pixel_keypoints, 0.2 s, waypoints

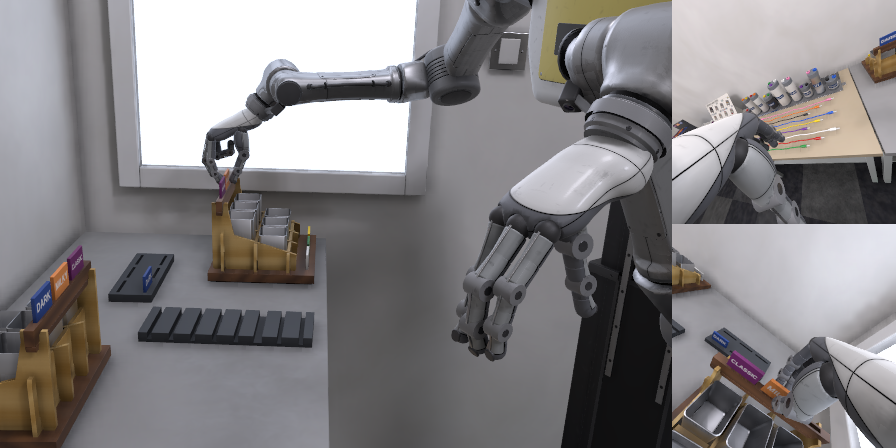R -231 -100 1454, -7 95 32, -100 -5 -8, 10, tips 16 37 134, 25 63 135, 7 63 135, -11 46 63. L 155 72 556, -3 95 31, 85 -14 51, 104, tips 9 10 133, 25 -112 135, 6 -113 135, -11 -113 131. Base. Camera 560, 4 -95 -31

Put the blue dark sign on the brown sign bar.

R391338499399423499382422499t500500500i500500500m500500500r500499505 L709416500 B500500500
